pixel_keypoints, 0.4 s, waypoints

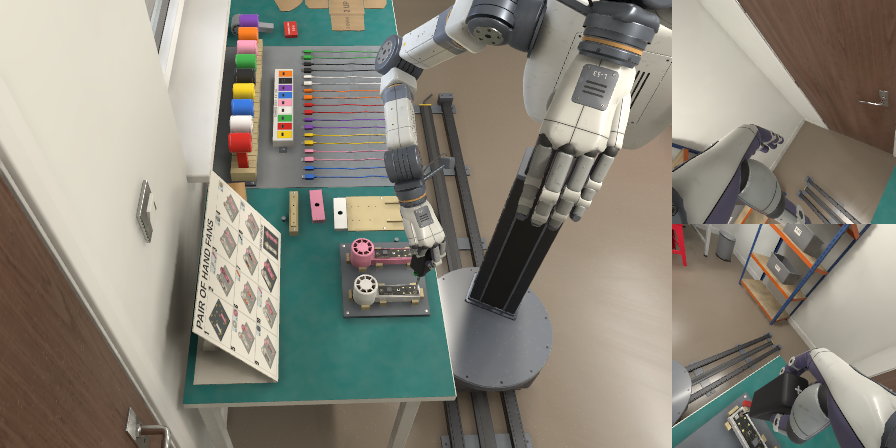R 201 62 1362, 0 60 80, 44 71 -54, 36, tips 10 20 124, 24 69 125, 8 73 125, -10 43 55, -22 41 51. L 231 -55 683, -3 60 80, 41 -72 55, 96, tips 15 12 123, 21 -106 124, 4 -106 125, -13 -107 122, -28 -104 102. Base. Camera 1342, 2 -60 -80

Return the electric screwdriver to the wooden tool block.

R595491500582531496595549504t517537487i498487497m498481493r500499501l501498502 L739303502 B500500500
